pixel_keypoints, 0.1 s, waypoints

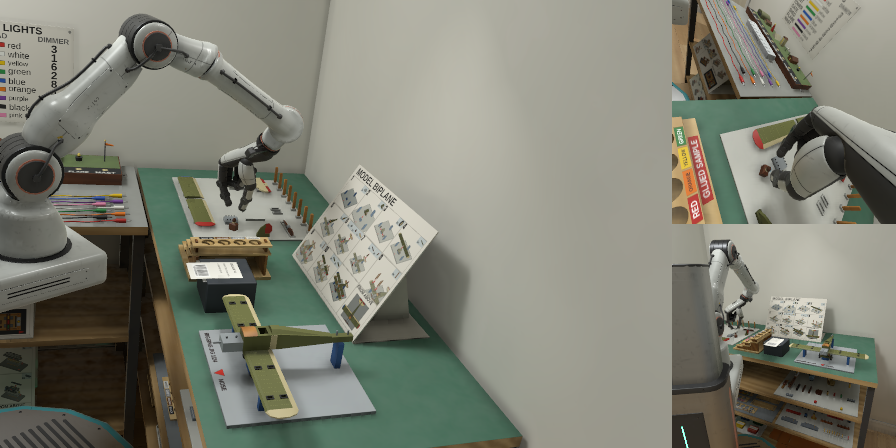R -274 -60 1890, -11 89 44, -80 -34 49, 11, tips 21 43 176, 28 89 178, 4 62 106, -14 57 94, -31 56 85. Base. Camera 793, 16 -91 -38

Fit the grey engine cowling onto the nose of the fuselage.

R402419497405480502394473503t500500500i501501500m498500500l500500500 B500500501
